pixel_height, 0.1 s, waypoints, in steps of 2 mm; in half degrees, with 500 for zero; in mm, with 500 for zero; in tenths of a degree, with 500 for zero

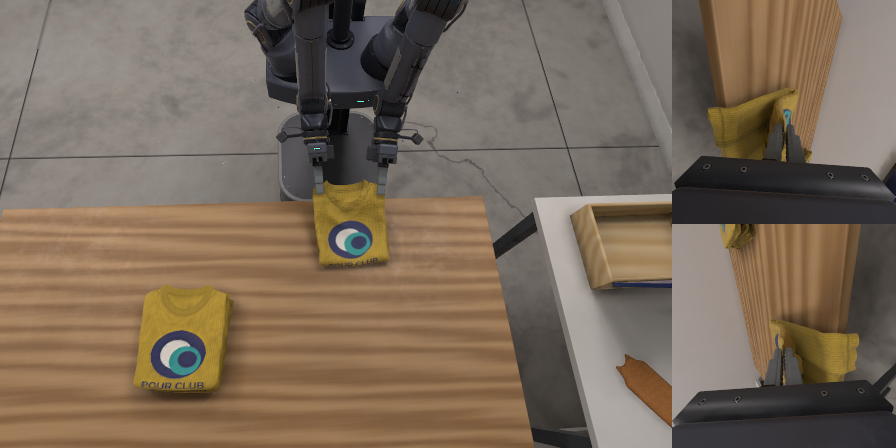R 17 999 496, 11 52 -85, -4 85 52, 3. L 181 999 498, -6 52 -85, 3 -85 -52, 5. Base. Camera 1892, 6 93 37, 100 -6 0

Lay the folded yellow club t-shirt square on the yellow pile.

R319187435499500500498 L378189435499499500502 B500500500
